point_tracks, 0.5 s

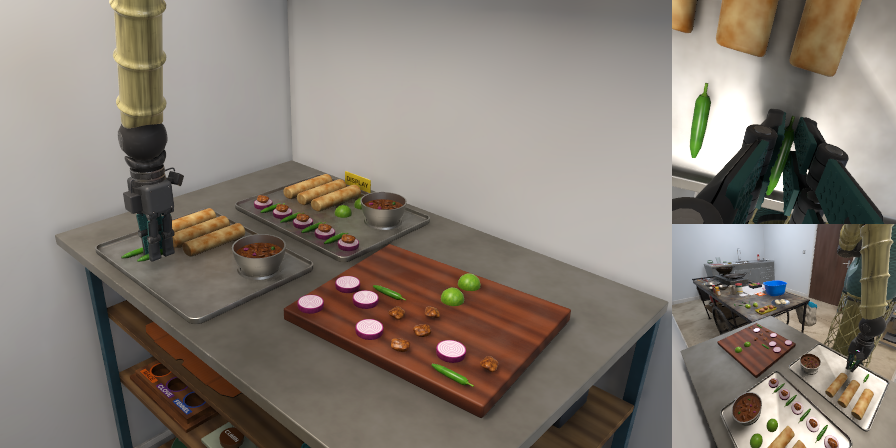R -356 47 1279, 0 90 43, 69 31 -65, 11. Base. Camera 639, 0 -90 -43
0: (149.5, 191.3, 1.227)
1: (153.4, 244.0, 1.289)
2: (161.3, 249.2, 1.269)
base: (0.000, 0.000, 0.000)

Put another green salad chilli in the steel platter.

0: (151.7, 201.9, 1.238)
1: (153.6, 252.4, 1.305)
2: (165.2, 260.3, 1.275)
